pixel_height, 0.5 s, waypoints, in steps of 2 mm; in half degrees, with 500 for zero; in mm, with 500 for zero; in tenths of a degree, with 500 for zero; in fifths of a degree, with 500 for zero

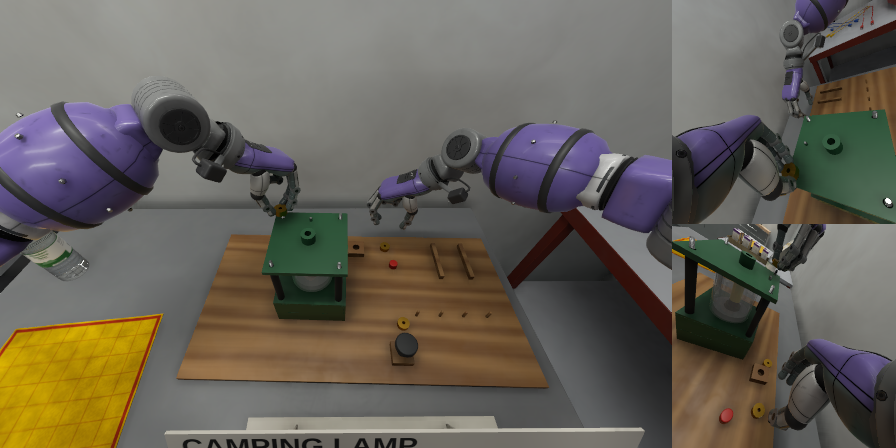R 126 443 423, 0 100 -1, -94 0 35, 44, tips 15 17 124, 23 76 125, 6 76 125, -10 40 66. L -103 333 359, 0 100 0, -77 0 -64, 15, tips 15 -28 124, 24 -59 126, 6 -56 126, -10 -43 56. Base. Head 0 47. Camera 1288, 0 73 68, 100 0 0

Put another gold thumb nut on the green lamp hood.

R385238390501500500500t500499500m500500500r500500500 L280204477500500500486t503480494i497513495m500508497r500500500
